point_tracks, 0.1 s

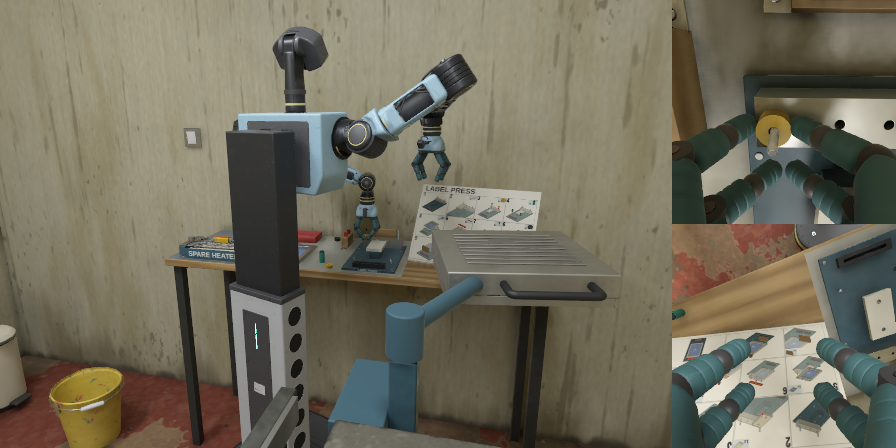R 314 -158 1559, 2 97 25, -81 -13 57, 45, tips 19 -31 131, 19 30 131, -19 30 131, -19 -30 131. L 124 48 1886, 1 97 25, 96 6 -27, 22, tips 19 11 129, 19 -27 131, -19 -9 129, -19 9 129. Base. Camera 1426, -2 -97 -25
0: (430.8, 138.7, 1.529)
1: (438.8, 176.0, 1.541)
2: (420.7, 174.6, 1.578)
3: (0.019, -0.031, 0.131)
4: (0.019, 0.030, 0.131)
5: (-0.019, 0.030, 0.131)
6: (-0.019, -0.030, 0.131)
10: (366.1, 205.8, 1.856)
11: (371.1, 235.3, 1.881)
12: (360.9, 234.7, 1.892)
13: (0.019, 0.011, 0.129)
14: (0.019, -0.027, 0.131)
15: (-0.019, -0.009, 0.129)
16: (-0.019, 0.009, 0.129)
base: (0.000, 0.000, 0.000)

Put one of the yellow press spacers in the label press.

0: (430.8, 138.7, 1.530)
1: (438.8, 176.0, 1.541)
2: (420.7, 174.6, 1.578)
3: (0.019, -0.030, 0.131)
4: (0.019, 0.031, 0.131)
5: (-0.019, 0.031, 0.131)
6: (-0.019, -0.031, 0.131)
10: (365.9, 199.4, 1.850)
11: (373.2, 229.3, 1.872)
12: (358.4, 228.4, 1.888)
13: (0.019, 0.025, 0.131)
14: (0.019, -0.031, 0.131)
15: (-0.019, -0.021, 0.131)
16: (-0.019, 0.021, 0.131)
